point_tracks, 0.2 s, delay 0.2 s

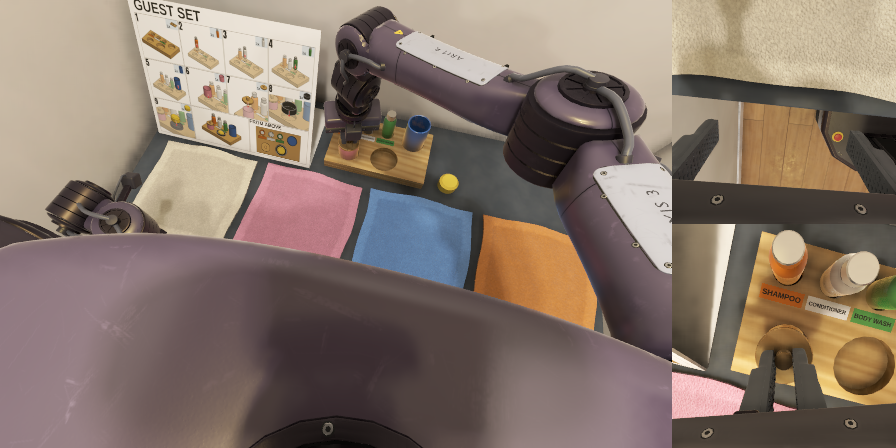R 31 -202 720, -1 18 98, 100 -7 2, 14. L -387 52 663, 0 37 93, 97 23 -9, 110. Base. Head 14 68. Camera 1477, 0 -37 -93
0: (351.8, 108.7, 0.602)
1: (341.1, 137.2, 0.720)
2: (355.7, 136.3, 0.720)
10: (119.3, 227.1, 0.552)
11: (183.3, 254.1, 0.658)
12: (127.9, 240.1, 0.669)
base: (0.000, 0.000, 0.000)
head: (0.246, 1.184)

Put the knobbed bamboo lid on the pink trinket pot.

0: (352.0, 109.2, 0.602)
1: (338.3, 137.8, 0.719)
2: (358.8, 136.6, 0.720)
10: (119.3, 227.0, 0.552)
11: (183.4, 254.1, 0.658)
12: (128.0, 240.0, 0.669)
